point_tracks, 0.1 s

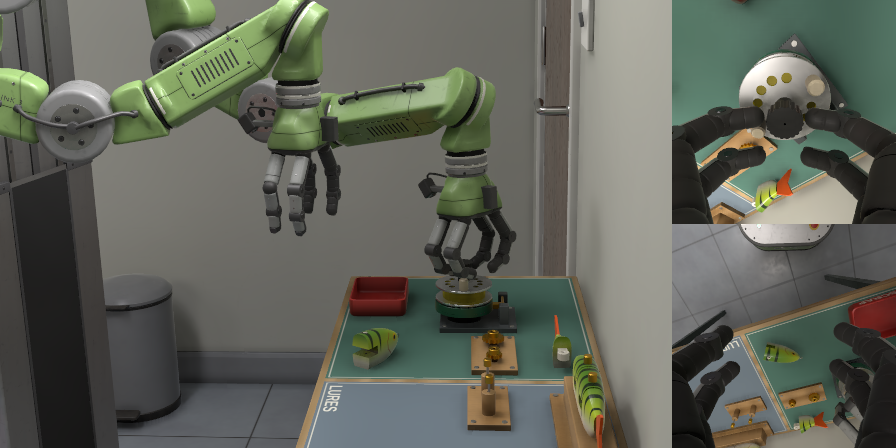R -43 -14 1493, 4 96 27, 40 -26 88, 85, tips 18 -51 147, 18 51 147, -18 51 147, -18 -51 147. L 197 74 1584, 8 97 21, 76 -20 62, 30, tips 18 23 131, 18 -23 131, -18 -23 130, -18 22 130. Base. Camera 1359, -4 -96 -27
0: (298.9, 125.6, 1.461)
1: (286.1, 222.9, 1.446)
2: (319.0, 203.4, 1.539)
3: (0.018, -0.051, 0.147)
4: (0.018, 0.051, 0.147)
5: (-0.018, 0.051, 0.147)
6: (-0.018, -0.051, 0.147)
10: (467.2, 192.7, 1.559)
11: (483.7, 270.3, 1.600)
12: (460.2, 278.3, 1.569)
13: (0.018, 0.023, 0.131)
14: (0.018, -0.023, 0.131)
15: (-0.018, -0.023, 0.130)
16: (-0.018, 0.022, 0.130)
base: (0.000, 0.000, 0.000)

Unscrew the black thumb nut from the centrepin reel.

0: (299.0, 125.7, 1.461)
1: (286.0, 223.0, 1.446)
2: (319.1, 203.5, 1.539)
3: (0.018, -0.052, 0.147)
4: (0.018, 0.051, 0.146)
5: (-0.018, 0.051, 0.146)
6: (-0.018, -0.051, 0.146)
10: (464.2, 193.2, 1.556)
11: (483.2, 274.0, 1.583)
12: (449.3, 276.9, 1.576)
15: (-0.018, -0.022, 0.130)
16: (-0.018, 0.022, 0.131)
